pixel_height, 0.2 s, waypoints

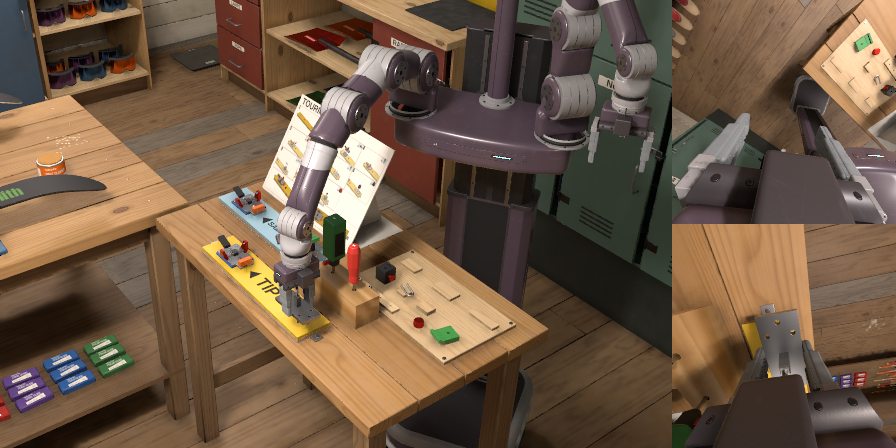R -84 1280 1614, 0 100 0, -81 0 -59, 49. L 598 918 1651, 0 100 0, -92 0 39, 94. Base. Camera 1346, 0 55 84, 100 0 0

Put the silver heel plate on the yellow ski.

R286305045500500501490 L616159429
